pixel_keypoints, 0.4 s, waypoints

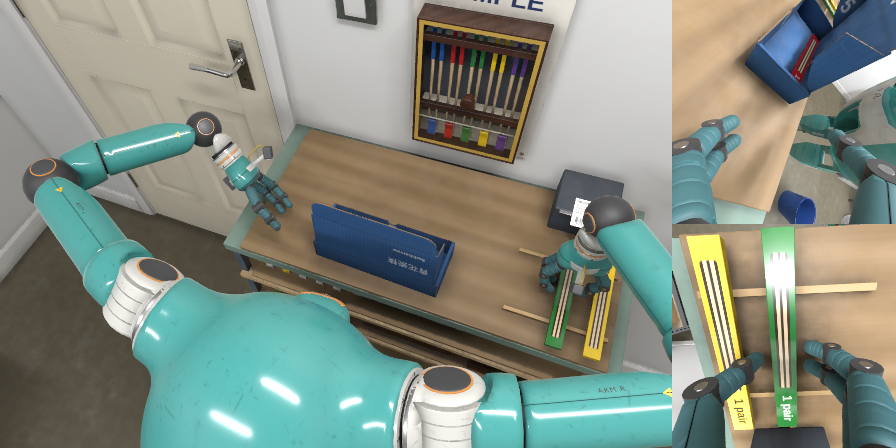R 450 121 1026, 9 56 82, -92 -28 29, 43, tips 0 -31 146, 12 30 147, -12 29 147. L -123 -22 1138, 63 73 26, -6 37 -93, 97, tips 0 58 145, 12 -56 147, -12 -56 147. Base. Camera 1855, -9 -55 -83

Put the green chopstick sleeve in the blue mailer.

R745551512745605511709588512t500499500i500500500m500501500 L405421500438500497447469503t500500500i500500500m500500500 B500500500
